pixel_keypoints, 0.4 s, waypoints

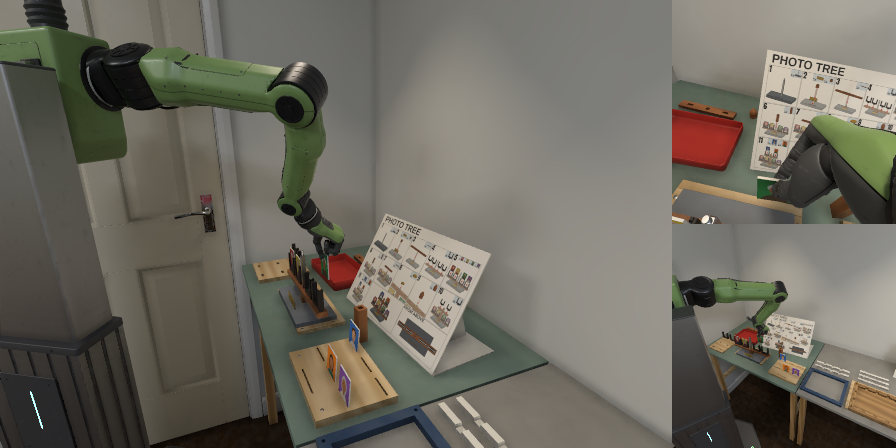R -28 88 1022, -13 81 57, 98 1 21, 0, tips 14 36 124, 18 48 125, 7 44 66, -10 38 59. Base. Camera 558, -3 -96 -28

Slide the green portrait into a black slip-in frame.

R472476488468530487475530486t502513496i501494497m500500500r500501500 B500500500
